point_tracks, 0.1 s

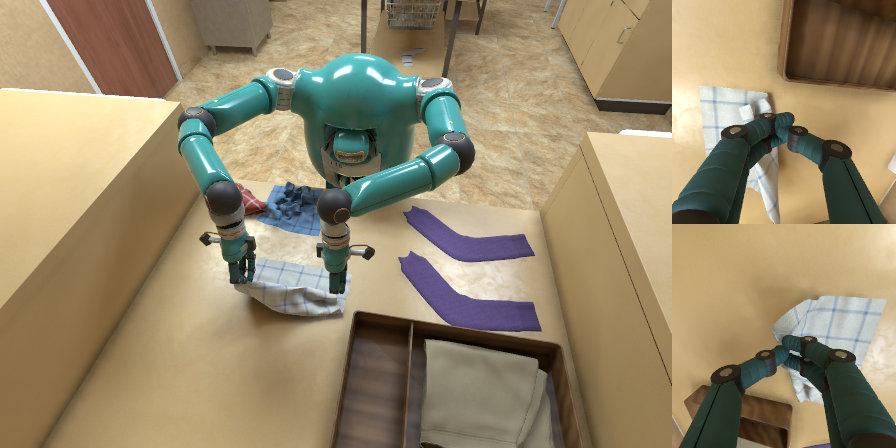R -225 134 857, 2 79 61, 13 -60 79, 0, tips 0 -4 141, 12 6 144, -12 6 145. L 2 153 827, 2 80 60, -13 60 -79, 0, tips 0 -1 141, 12 3 142, -12 -1 144. Base. Camera 878, -5 -64 -77
0: (233.8, 240.1, 0.784)
1: (242.0, 280.5, 0.849)
2: (244.8, 274.6, 0.865)
3: (0.000, -0.004, 0.141)
4: (0.012, 0.006, 0.144)
5: (-0.012, 0.006, 0.145)
10: (335.0, 249.5, 0.755)
11: (335.4, 290.7, 0.819)
12: (336.5, 284.4, 0.835)
13: (0.000, -0.001, 0.141)
14: (0.012, 0.003, 0.142)
15: (-0.012, -0.001, 0.144)
base: (0.000, 0.000, 0.000)

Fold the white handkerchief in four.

0: (234.4, 245.4, 0.789)
1: (242.2, 285.4, 0.853)
2: (245.0, 279.4, 0.869)
3: (0.000, 0.009, 0.134)
4: (0.012, -0.006, 0.139)
5: (-0.012, -0.007, 0.139)
10: (335.2, 255.0, 0.760)
11: (335.5, 295.6, 0.824)
12: (336.6, 289.3, 0.840)
13: (0.000, -0.013, 0.134)
14: (0.012, 0.010, 0.138)
15: (-0.012, 0.010, 0.138)
